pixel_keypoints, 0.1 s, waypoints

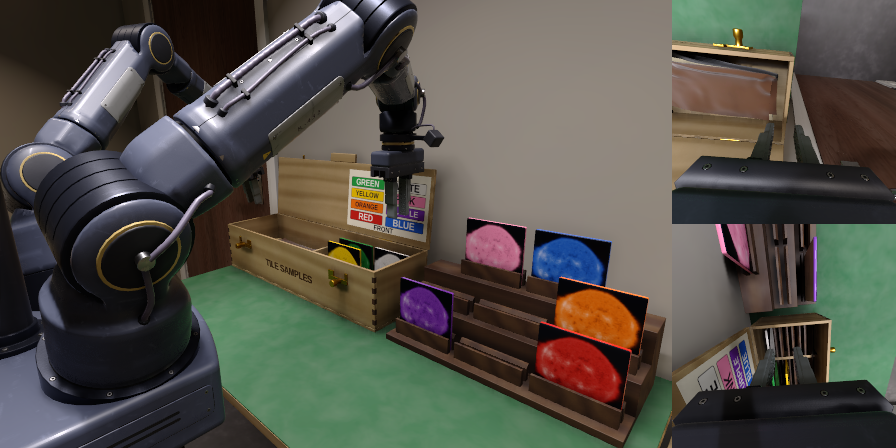R 124 -27 820, 4 97 25, -73 20 -66, 26. L -239 -74 1193, 18 90 39, -69 -17 71, 28. Base. Camera 412, -3 -97 -25

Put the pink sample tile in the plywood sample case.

R594378433599470437585477435 L407402501413459500422462500 B500500499
